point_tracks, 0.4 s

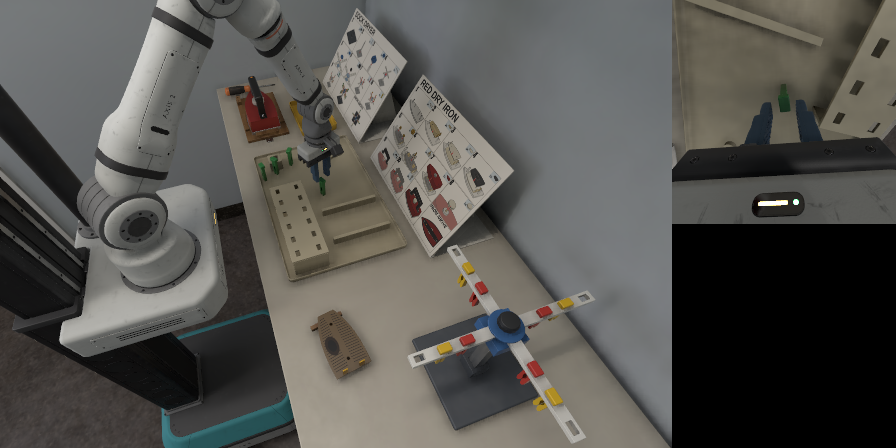R -42 -143 1039, 3 63 78, -76 52 -39, 28. Base. Camera 811, -4 -62 -78
0: (317.5, 139.8, 0.945)
1: (326.7, 169.6, 1.048)
2: (313.8, 177.3, 1.030)
base: (0.000, 0.000, 0.000)

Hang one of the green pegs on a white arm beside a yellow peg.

0: (317.8, 144.6, 0.957)
1: (326.9, 173.6, 1.060)
2: (314.1, 181.2, 1.042)
